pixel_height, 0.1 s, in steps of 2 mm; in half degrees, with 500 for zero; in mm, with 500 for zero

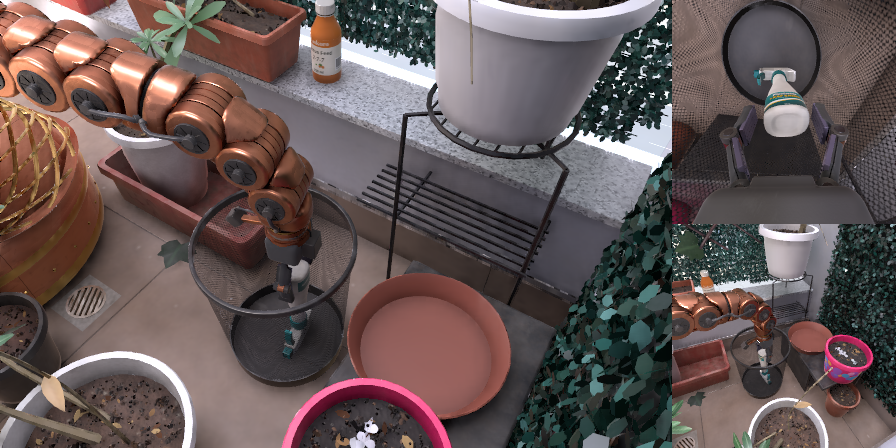R -76 733 524, 2 100 4, 35 -4 94, 70. Camera 919, -1 75 66, 100 1 0

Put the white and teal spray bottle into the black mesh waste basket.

R293259116500500500506
